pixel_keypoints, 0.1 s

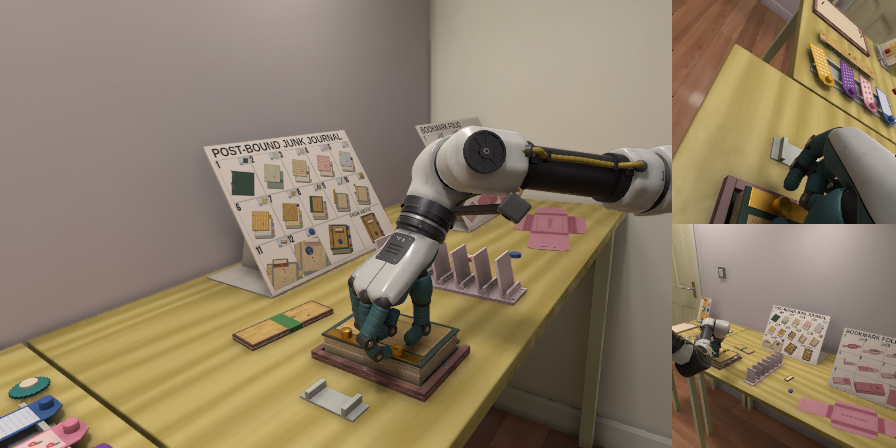R 70 148 526, 5 96 27, -78 20 -59, 13, tips 17 27 106, 18 67 108, 6 44 74, -10 40 66, -21 39 60. Base. Camera 1092, -5 -97 -25

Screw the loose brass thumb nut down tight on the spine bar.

R556542502563679511553704486t500500501i500500500m500500500l500500500
